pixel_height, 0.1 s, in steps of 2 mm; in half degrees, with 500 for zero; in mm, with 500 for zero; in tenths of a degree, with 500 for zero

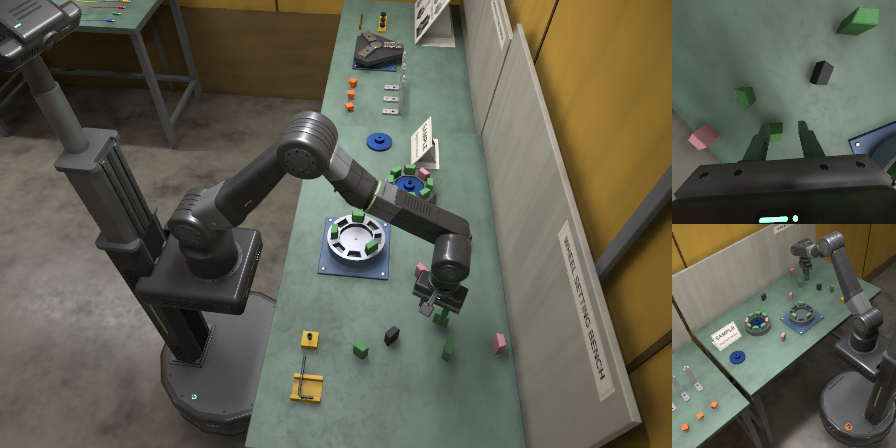R 234 987 538, -1 100 1, -88 -1 47, 40. Base. Camera 1949, 0 77 64, 100 0 0

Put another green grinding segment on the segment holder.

R445330476500490499500 B500500500
